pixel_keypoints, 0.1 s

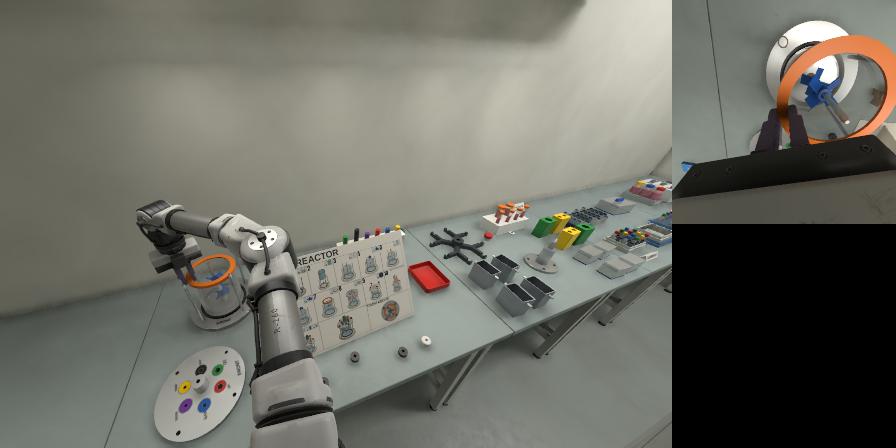R -451 167 686, 0 84 54, 75 -36 56, 14. Base. Camera 698, 0 -83 -56

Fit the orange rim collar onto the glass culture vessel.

R339536504350584510357579498 B500500500
